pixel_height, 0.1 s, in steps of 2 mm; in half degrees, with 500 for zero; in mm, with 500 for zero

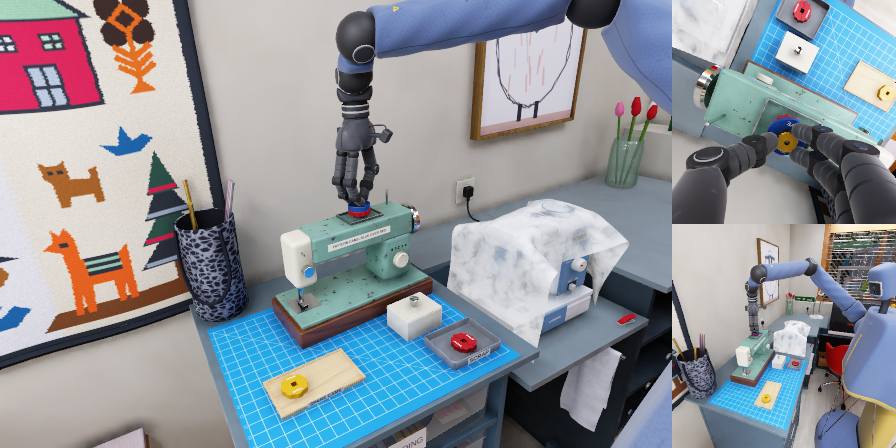R 32 325 909, 0 100 0, -62 -1 -79, 14, tips 0 -18 176, 15 18 177, -15 18 177. Camera 1447, -3 40 92, 100 7 0

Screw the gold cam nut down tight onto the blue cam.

R358194560499548500486t500510496i500493497m500494498
